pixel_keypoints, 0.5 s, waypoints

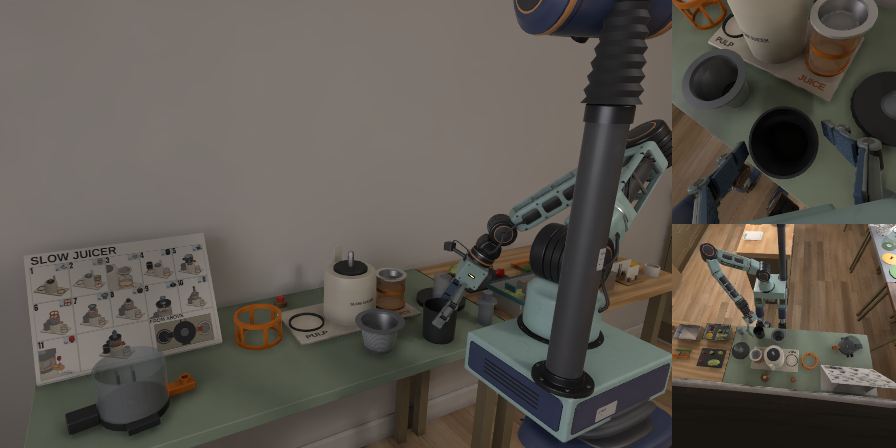R 282 239 1246, -46 80 39, 30 -27 91, 120. Base. Camera 1401, 1 -96 -29

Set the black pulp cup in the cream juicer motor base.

R627582501600645514604619488 B500500500
